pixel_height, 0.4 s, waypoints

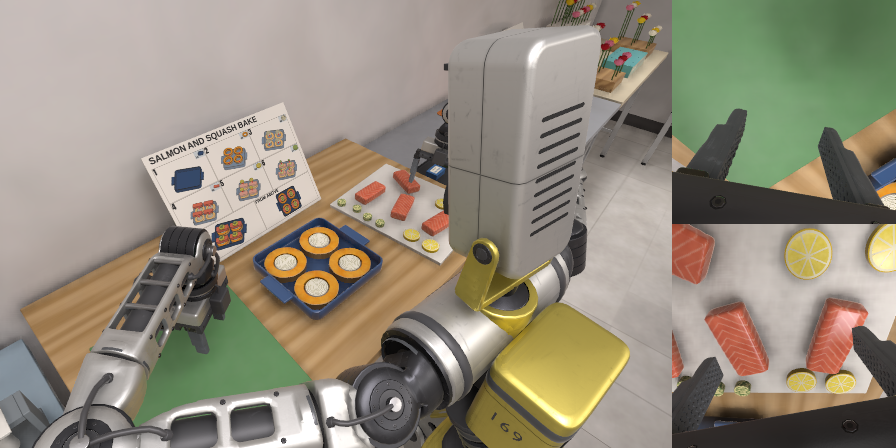R 286 648 923, -14 98 -14, 89 6 -45, 110. L -211 633 429, 0 100 0, 18 0 98, 62. Base. Camera 755, 2 65 76, 100 -3 0

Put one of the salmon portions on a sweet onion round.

R405185099516494484500 L210329122 B500500500
